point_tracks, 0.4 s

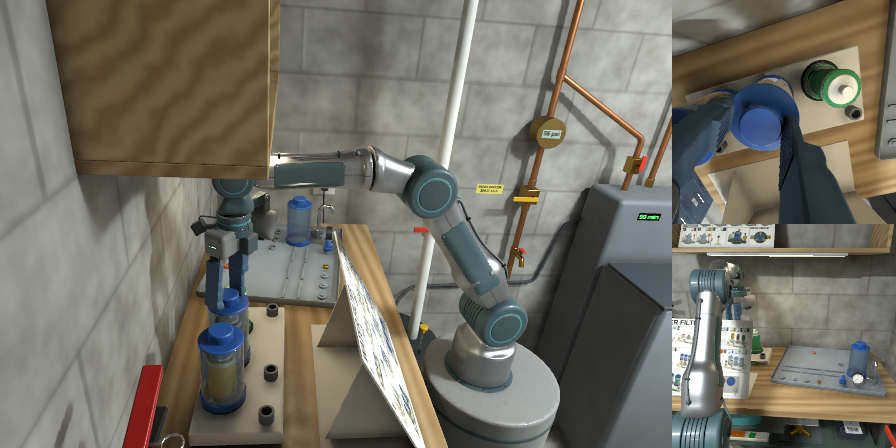R -204 133 924, -8 90 43, 45 -35 82, 53. Base. Camera 720, 7 -90 -42
0: (233.1, 236.1, 0.872)
1: (222.4, 297.5, 0.894)
2: (245.2, 280.7, 0.953)
base: (0.000, 0.000, 0.000)

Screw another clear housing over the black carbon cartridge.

0: (231.4, 236.7, 0.872)
1: (225.9, 295.6, 0.903)
2: (238.4, 283.4, 0.944)
